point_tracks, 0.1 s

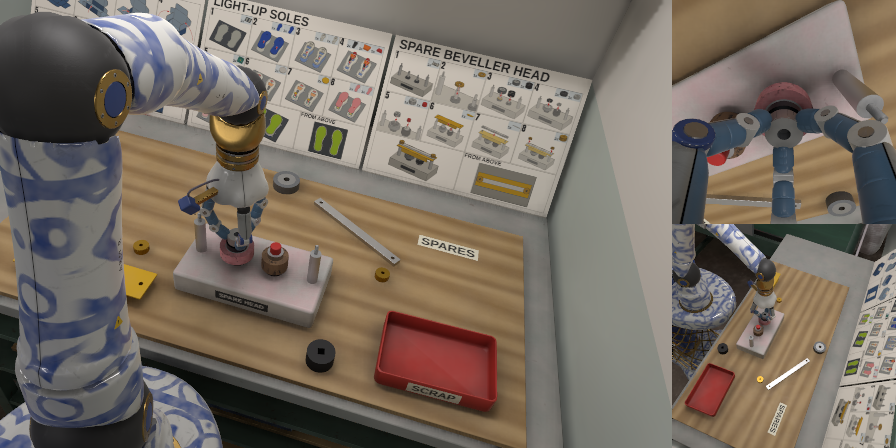R -159 16 851, -13 72 68, -35 -67 65, 22, tips 0 -19 145, 16 9 146, -17 9 145. Base. Camera 721, 13 -73 -67
0: (236.6, 174.4, 0.770)
1: (239.4, 242.2, 0.837)
2: (233.4, 224.2, 0.865)
3: (0.000, -0.019, 0.145)
4: (0.016, 0.009, 0.146)
5: (-0.017, 0.009, 0.145)
base: (0.000, 0.000, 0.000)

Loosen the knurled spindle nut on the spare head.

0: (236.1, 174.2, 0.769)
1: (241.6, 237.4, 0.845)
2: (229.9, 228.7, 0.855)
3: (0.000, -0.002, 0.136)
4: (-0.007, -0.006, 0.130)
5: (0.006, -0.002, 0.131)
